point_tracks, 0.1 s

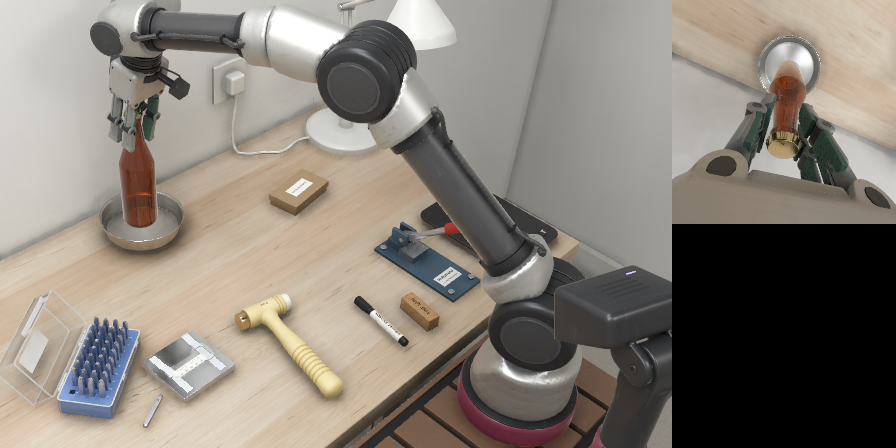R -341 -157 1538, -24 68 69, -57 48 -67, 32. Camera 1086, 8 -78 -63
0: (138.0, 72.6, 1.454)
1: (142.1, 123.0, 1.555)
2: (120.0, 135.8, 1.521)

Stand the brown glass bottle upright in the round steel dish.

0: (138.8, 75.3, 1.457)
1: (136.3, 129.3, 1.547)
2: (127.6, 134.3, 1.534)
